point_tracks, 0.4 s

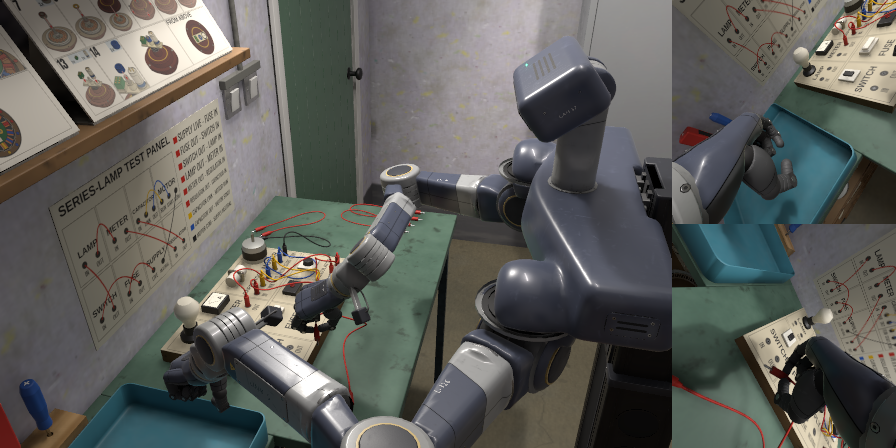R -40 222 1203, 4 68 73, -100 7 -2, 0, tips 18 37 105, 19 57 107, 7 45 63, -10 42 56, -22 41 51. L -208 291 951, 5 87 49, 73 31 -61, 10, tips 18 -29 106, 18 -65 108, 6 -43 74, -10 -41 66, -22 -39 59. Base. Camera 874, -5 -87 -50
0: (311.8, 295.9, 1.116)
1: (320.4, 329.8, 1.203)
2: (310.8, 330.5, 1.203)
3: (0.018, 0.037, 0.105)
4: (0.019, 0.057, 0.107)
5: (0.007, 0.045, 0.063)
6: (-0.010, 0.042, 0.056)
7: (-0.022, 0.041, 0.051)
10: (195.9, 344.5, 0.892)
11: (213.6, 405.0, 0.942)
12: (202.7, 396.0, 0.960)
13: (0.018, -0.029, 0.106)
14: (0.018, -0.065, 0.108)
15: (0.006, -0.043, 0.074)
16: (-0.010, -0.041, 0.066)
17: (-0.022, -0.039, 0.059)
base: (0.000, 0.000, 0.000)

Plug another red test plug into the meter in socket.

0: (271.9, 287.3, 1.160)
1: (281.9, 306.9, 1.267)
2: (272.8, 307.6, 1.266)
3: (0.020, 0.049, 0.099)
4: (0.022, 0.044, 0.100)
5: (0.007, 0.046, 0.063)
6: (-0.011, 0.042, 0.056)
7: (-0.021, 0.042, 0.051)
10: (195.9, 344.5, 0.892)
11: (213.6, 404.9, 0.942)
12: (202.7, 396.0, 0.960)
13: (0.018, -0.029, 0.107)
14: (0.017, -0.064, 0.108)
16: (-0.010, -0.040, 0.065)
